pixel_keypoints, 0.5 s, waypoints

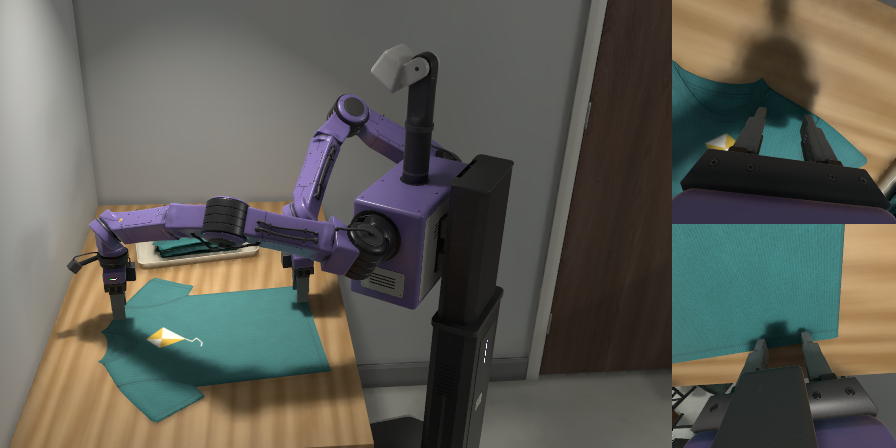R -89 166 1926, -2 89 46, -22 -46 86, 49. L -515 199 1838, -3 89 46, -22 -45 87, 49. Base. Camera 1069, 3 -89 -46

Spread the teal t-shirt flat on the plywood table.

R464549506466622506461600506 L281572507287624506286649507 B500500500
